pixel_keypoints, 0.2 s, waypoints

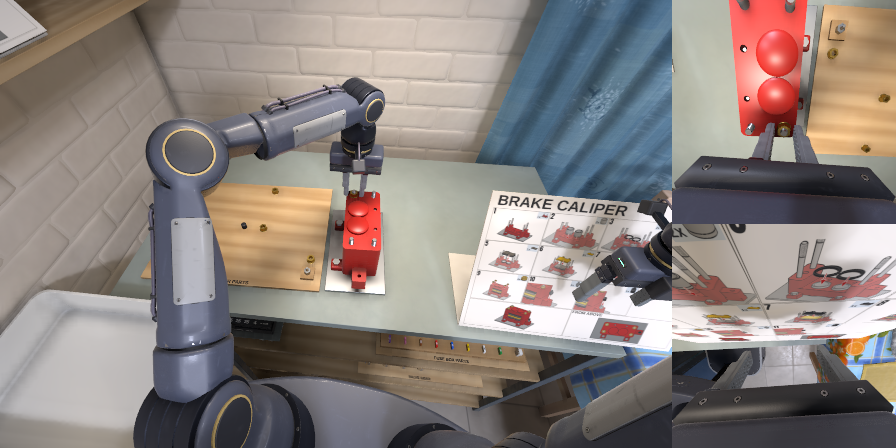R 494 130 534, -1 64 77, 100 6 -5, 92. L 44 -82 714, -1 63 78, -99 -9 7, 26. Base. Head 12 50. Camera 1462, 0 -64 -77

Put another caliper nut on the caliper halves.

R828554498739603499803610499 L519375474507438478526440478 B501500500
